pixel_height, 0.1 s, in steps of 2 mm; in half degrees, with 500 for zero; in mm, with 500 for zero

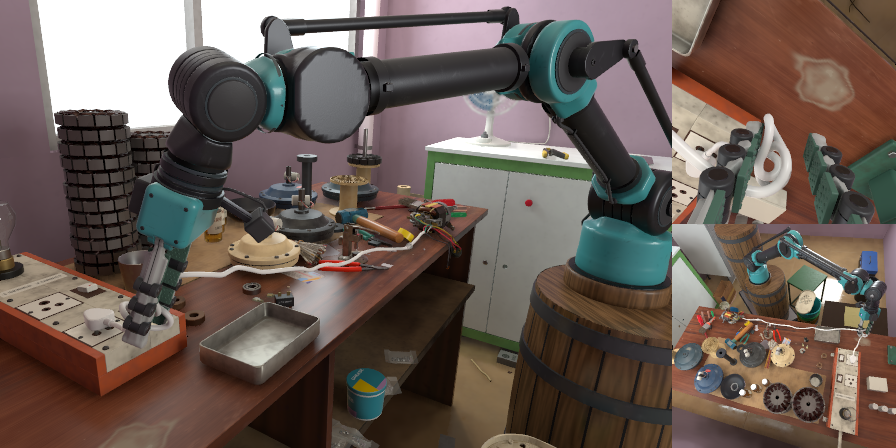R -195 259 465, -34 94 4, -11 0 -99, 36. Camera 1152, 1 30 95, 100 -4 0

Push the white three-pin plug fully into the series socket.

R147302456500500501499
